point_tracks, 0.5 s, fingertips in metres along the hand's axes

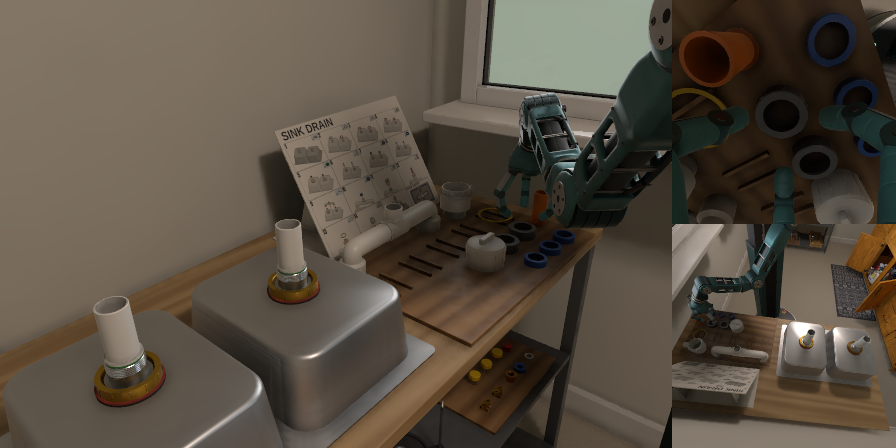R 414 -30 1152, 4 91 42, -27 41 -87, 66, tips 0 -41 148, 36 21 149, -36 21 148. Base. Camera 553, -4 -90 -43
0: (530.4, 156.5, 1.102)
1: (523.1, 201.7, 1.190)
2: (524.7, 217.1, 1.115)
3 thumb: (0.000, -0.041, 0.148)
4 index: (0.036, 0.021, 0.149)
5 middle: (-0.036, 0.021, 0.148)
base: (0.000, 0.000, 0.000)

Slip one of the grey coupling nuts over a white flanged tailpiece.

0: (529.6, 161.1, 1.108)
1: (522.5, 205.4, 1.196)
2: (523.9, 221.2, 1.122)
3 thumb: (0.000, -0.041, 0.149)
5 middle: (-0.035, 0.020, 0.148)
base: (0.000, 0.000, 0.001)
